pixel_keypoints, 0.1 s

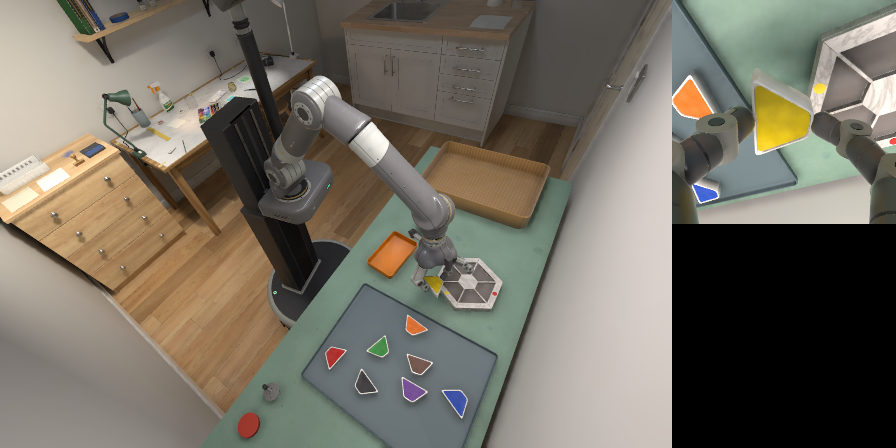R 306 173 937, 23 74 64, 87 -44 21, 43, tips 0 -35 175, 30 106 170, 0 31 178, -30 106 170. Base. Camera 987, -15 -64 -76

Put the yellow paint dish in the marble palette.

R613539509605584510619574505t500503499i500500500m500495499r500500500 B500500500
